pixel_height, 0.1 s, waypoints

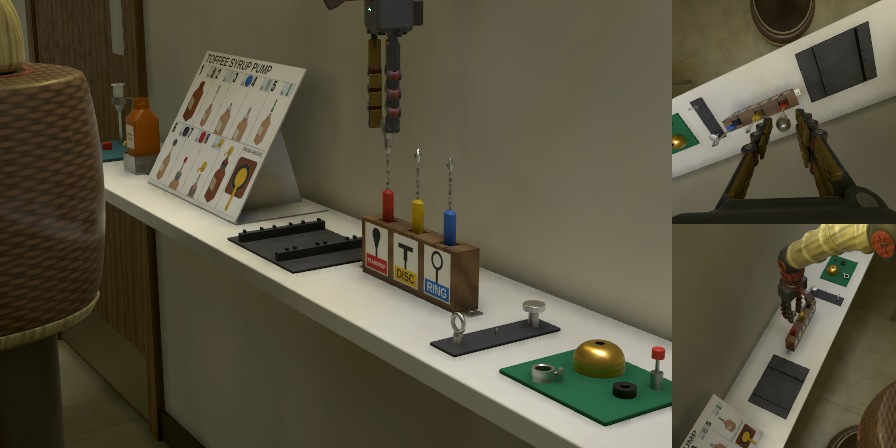R 72 241 1539, 0 100 0, -19 0 98, 38. Camera 482, 0 25 97, 100 1 0

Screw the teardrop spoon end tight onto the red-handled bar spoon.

R387115240500420499500
